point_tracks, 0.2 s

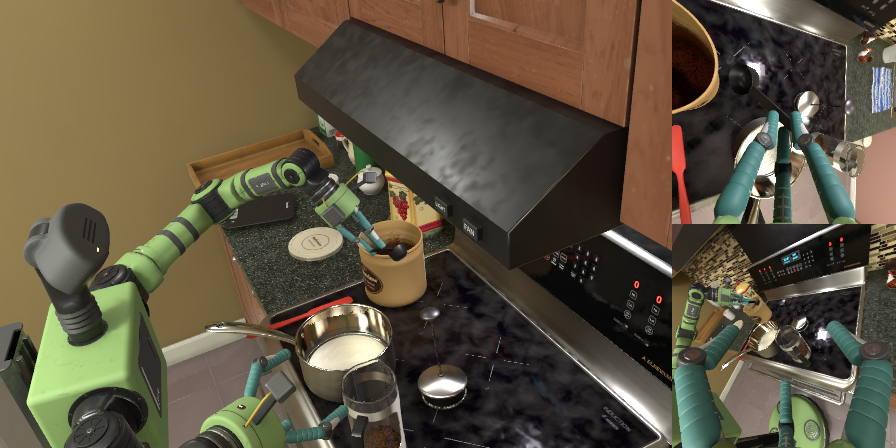R -37 216 788, 56 -20 80, 83 14 -54, 102. L 84 45 1322, 69 71 15, 52 -34 -78, 16. Camera 983, -15 -84 -52
0: (240.8, 440.6, 0.691)
1: (268.2, 381.2, 0.821)
2: (346.1, 409.3, 0.755)
10: (335.8, 203.9, 1.304)
11: (379.8, 241.7, 1.308)
12: (370.0, 247.1, 1.336)

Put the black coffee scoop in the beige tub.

0: (241.1, 441.3, 0.691)
1: (268.3, 381.7, 0.820)
2: (346.4, 409.9, 0.754)
10: (353.4, 191.7, 1.323)
11: (382.7, 232.3, 1.374)
12: (375.9, 232.1, 1.388)
